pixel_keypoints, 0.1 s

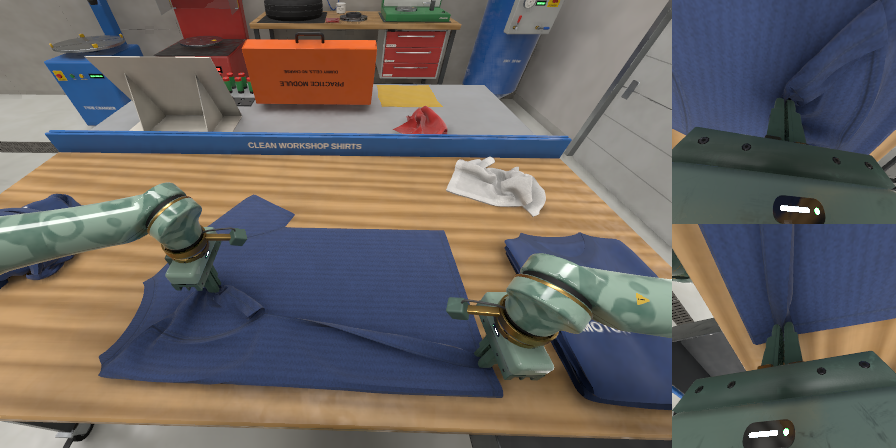R 254 228 457, 0 72 70, 1 -70 72, 4. L -255 127 557, 0 69 73, -1 73 -69, 2. Base. Head 0 46. Camera 1333, 0 -70 -72

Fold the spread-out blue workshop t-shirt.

R681651488650707494646689487 L349535463372595473374584465 B500500500
